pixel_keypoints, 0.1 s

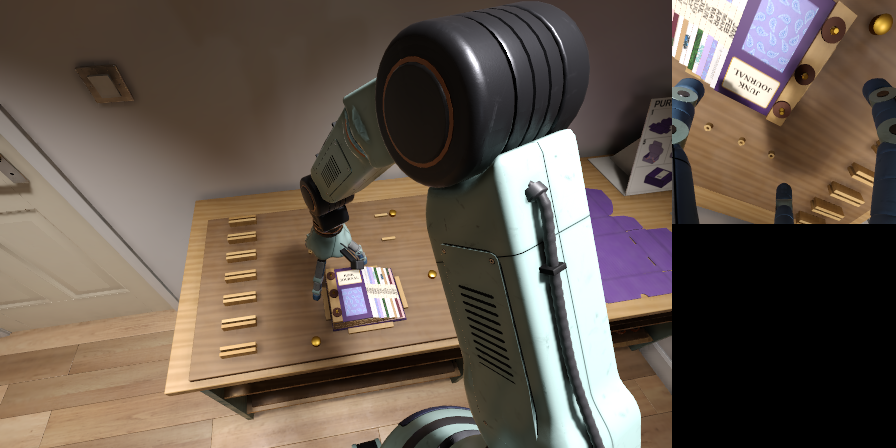R -15 98 741, 0 62 78, -99 14 -10, 142, tips 0 -82 147, 70 40 147, -70 41 147. Base. Head -9 52. Camera 765, 0 -62 -78

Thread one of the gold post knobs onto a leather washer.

R489529483517555499462591469t500512500i490494500m510494500 B500500500
